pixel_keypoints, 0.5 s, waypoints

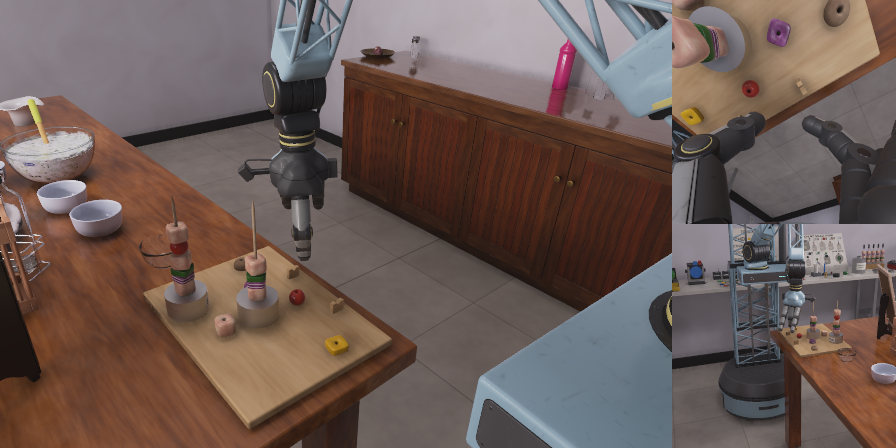R -59 26 939, 3 88 47, -6 -47 88, 44, tips 0 -35 176, 30 125 157, 0 32 178, -30 122 159. Camera 594, 2 -88 -48

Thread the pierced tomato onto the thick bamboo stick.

R484447489486552487465526480t500500500i500500500m500500500r500504496
